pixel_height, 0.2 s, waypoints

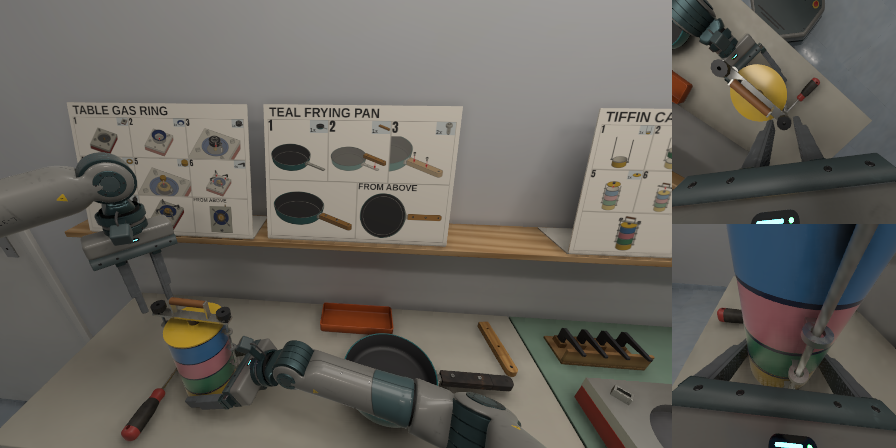R -297 638 419, -84 50 23, 27 0 96, 115. L -364 407 429, 0 100 0, -74 0 -68, 35. Base. Head 5 28. Camera 665, 0 47 88, 100 0 0

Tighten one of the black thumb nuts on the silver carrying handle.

R210375026500500500490 L152290281500465500500 B500500500
